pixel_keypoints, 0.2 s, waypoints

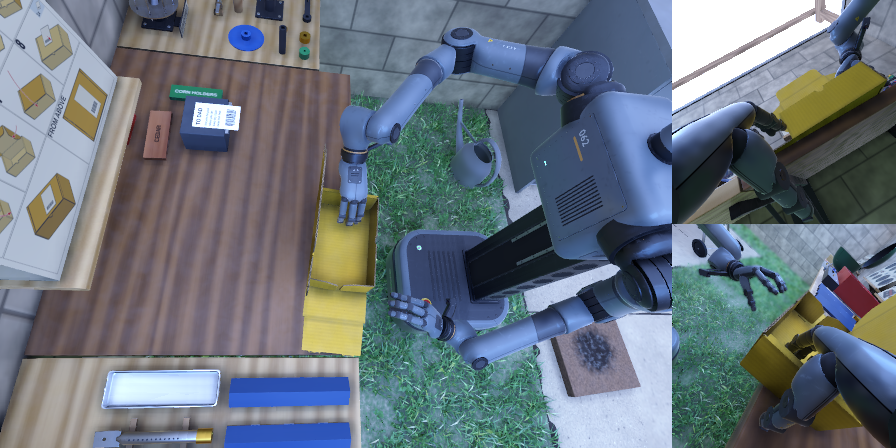R 41 -54 960, -16 41 90, 4 91 -41, 81, tips 17 -1 124, 28 94 125, 6 99 125, -17 95 121. L 152 213 949, -96 -18 21, 12 44 89, 96, tips 17 13 122, 29 -102 125, 6 -107 125, -18 -107 121. Base. Camera 1636, 16 -38 -91

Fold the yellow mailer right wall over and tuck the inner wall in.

R528420454517435458518483460t500500500i500500500m500497500r500500500 L603641496556632496557617496t500500499i500496498m500500500r500501500 B500500500
